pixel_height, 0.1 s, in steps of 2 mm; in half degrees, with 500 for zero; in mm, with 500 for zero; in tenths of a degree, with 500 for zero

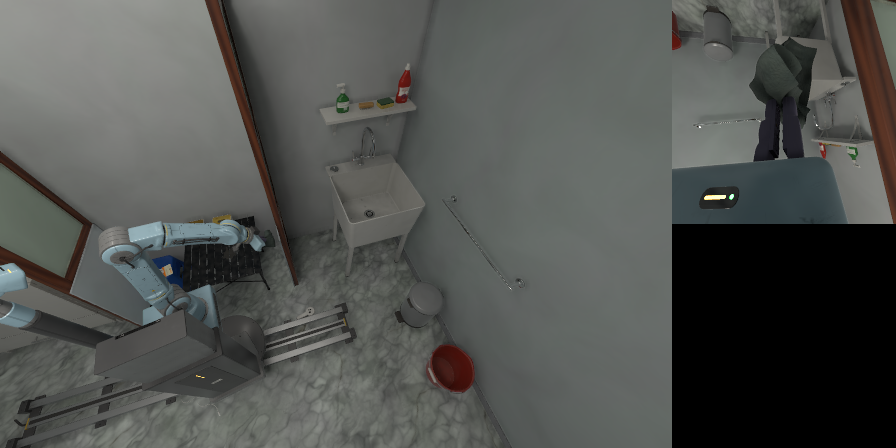R -337 979 646, 43 81 38, -67 1 74, 5. Base. Camera 2057, 0 80 60, 100 0 0

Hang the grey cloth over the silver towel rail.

R262238539500500500495 B495460485
